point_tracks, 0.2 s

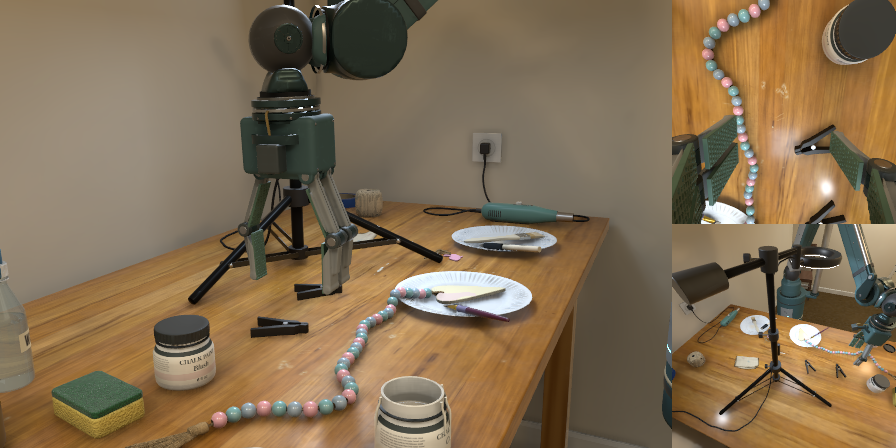R -55 63 859, 4 97 24, -90 -7 44, 110. Camera 376, -2 -97 -23
0: (289.8, 182.9, 0.831)
1: (337.3, 274.1, 0.831)
2: (255.1, 264.4, 0.888)

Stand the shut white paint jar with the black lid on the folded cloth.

0: (252.3, 182.3, 0.806)
1: (299.7, 277.2, 0.804)
2: (218.3, 266.1, 0.862)
